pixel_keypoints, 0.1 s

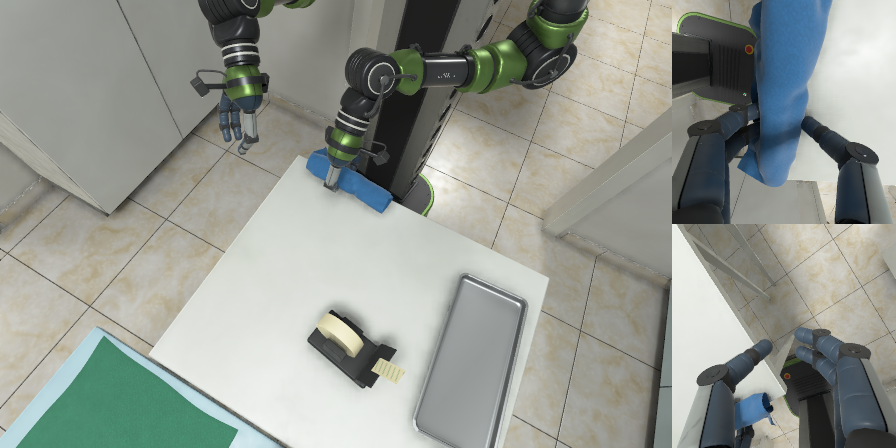R -191 -163 703, -27 66 70, -56 -70 44, 24, tips 0 -21 146, 12 20 147, -12 20 146. L 11 -101 782, -7 44 89, -49 77 -42, 37, tips 0 27 145, 12 -28 147, -12 -27 146. Base. Camera 669, 7 -45 -89

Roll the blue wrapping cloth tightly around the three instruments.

R407288500406383502398365498t500500500i500500500m500500500 L509376500500440504508419496t500492499i500507499m500505499 B500500500
